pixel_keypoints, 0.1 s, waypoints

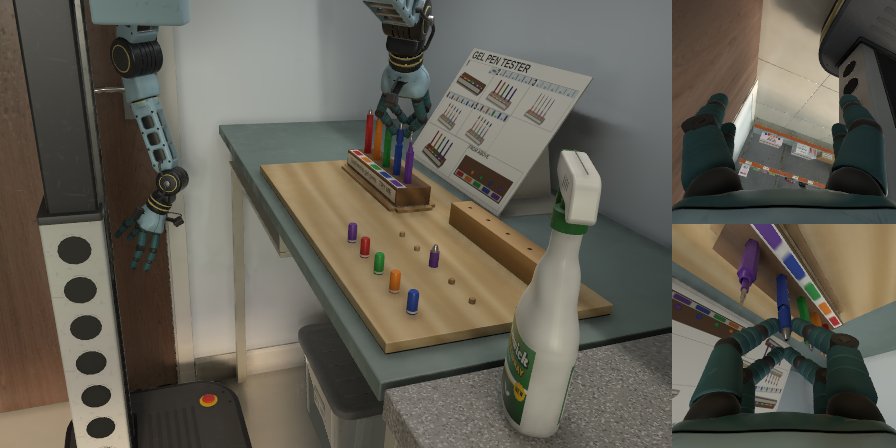R 131 -191 1099, 7 66 75, -93 -23 29, 9, tips 19 -11 131, 19 14 131, -19 5 130, -19 -6 130. L -529 68 1493, -54 80 25, 54 57 -62, 112, tips 19 66 131, 19 -66 131, -19 -66 131, -19 66 131. Base. Camera 1323, 5 -92 -40

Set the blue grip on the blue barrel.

R568273501572354502561351500t500508497i500487495m500489495r500511495 L318482500306560500289515500r500500500 B500500500
